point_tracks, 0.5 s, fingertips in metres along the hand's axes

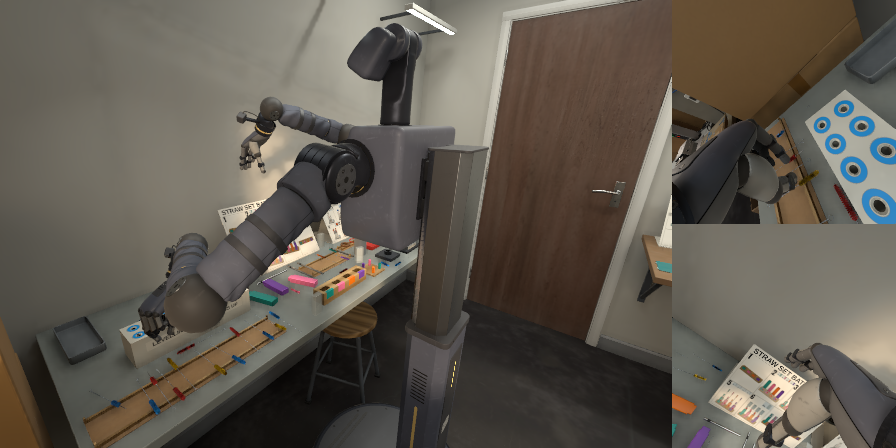R -294 -197 1088, -1 95 32, -76 -21 61, 96, tips 15 -12 123, 21 106 124, 4 106 125, -13 107 122, -28 104 102. L -425 270 760, 8 96 26, 63 -25 74, 5, tips 15 -32 124, 16 -61 125, 6 -44 74, -10 -41 66, -21 -39 59. Base. Camera 603, 1 -95 -32
0: (249.0, 131.8, 1.050)
1: (261.9, 169.0, 1.053)
2: (242.2, 165.6, 1.124)
3 thumb: (0.015, -0.012, 0.123)
4 index: (0.021, 0.106, 0.124)
5 middle: (0.004, 0.106, 0.125)
6 ring: (-0.013, 0.107, 0.122)
7 little: (-0.028, 0.104, 0.102)
10: (151.7, 288.3, 0.729)
11: (168.1, 329.9, 0.769)
12: (157.3, 335.2, 0.750)
13 thumb: (0.015, -0.032, 0.124)
14 index: (0.016, -0.061, 0.125)
15 middle: (0.006, -0.044, 0.074)
16 ring: (-0.010, -0.041, 0.066)
17 little: (-0.021, -0.039, 0.059)
base: (0.000, 0.000, 0.000)

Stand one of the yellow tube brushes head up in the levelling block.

0: (249.0, 131.9, 1.050)
1: (261.9, 169.0, 1.053)
2: (242.2, 165.6, 1.124)
10: (156.1, 309.5, 0.748)
11: (171.9, 349.1, 0.789)
12: (161.5, 354.7, 0.770)
13 thumb: (0.016, -0.032, 0.124)
14 index: (0.015, -0.062, 0.126)
15 middle: (0.006, -0.043, 0.074)
17 little: (-0.021, -0.039, 0.060)
